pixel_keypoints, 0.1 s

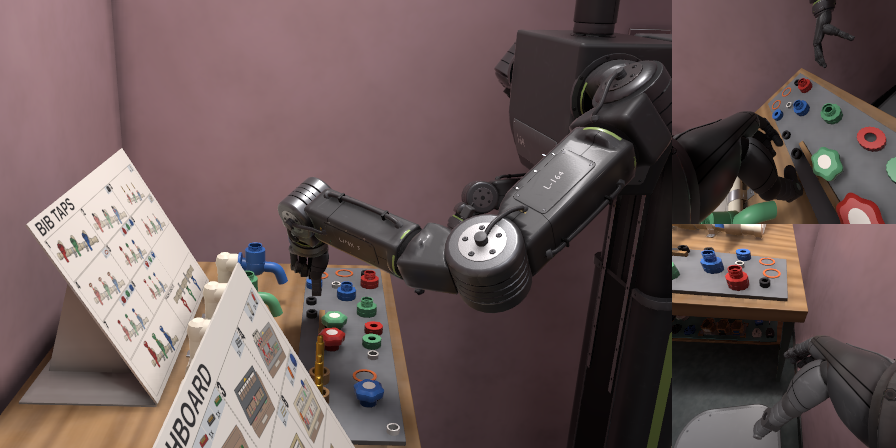R 216 128 1452, 6 97 -22, -89 16 43, 81, tips 13 -10 103, 18 89 104, 3 90 105, -11 90 102, -24 88 86. L -31 110 1181, -2 94 33, 1 33 -94, 18, tips 14 -18 90, 14 -61 92, 5 -37 63, -8 -34 56, -18 -33 50. Camera 570, 3 -94 -33

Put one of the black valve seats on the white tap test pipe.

R598506500627587500580595500 L477506529473612527479596529t500500500i500500499m500500500r501500500l500500500
